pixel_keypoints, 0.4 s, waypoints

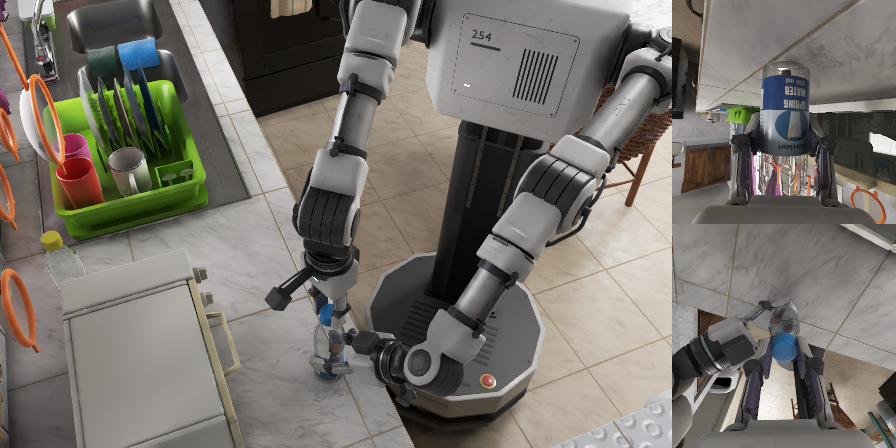R -10 136 967, 0 67 74, -69 -54 48, 28. L -14 214 1056, -71 2 70, -54 63 -56, 49. Camera 997, 0 -67 -74

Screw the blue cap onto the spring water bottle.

R492561505497647504488617505 L545702502481707504501668499
